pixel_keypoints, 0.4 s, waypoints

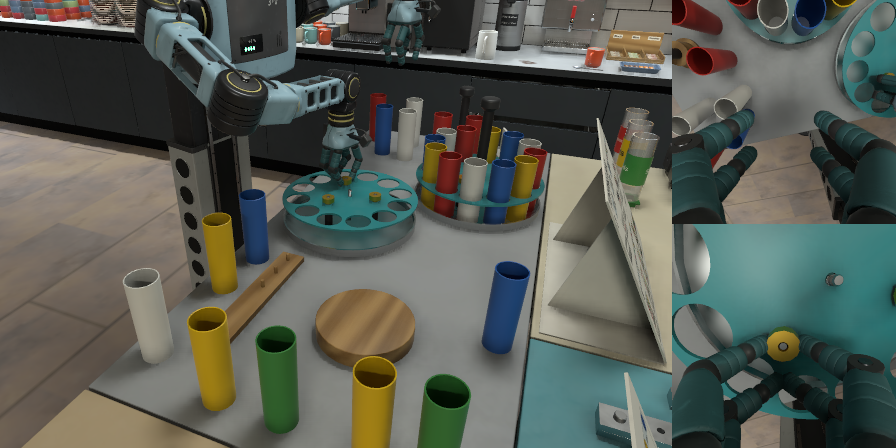R 11 -117 1224, 0 87 50, -71 35 -61, 20, tips 18 -18 130, 19 17 131, -19 4 127, -19 -7 127. L 169 -428 1278, -1 87 50, -61 39 -69, 50, tips 19 33 131, 19 -33 131, -19 -33 131, -19 33 131. Base. Camera 593, 0 -87 -50

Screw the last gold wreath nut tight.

R512356504515427492506426516t500517494i500472487m500486492r500514493 L568173500557252498573246502t500500500i500500500m500500499r500500500 B500500500
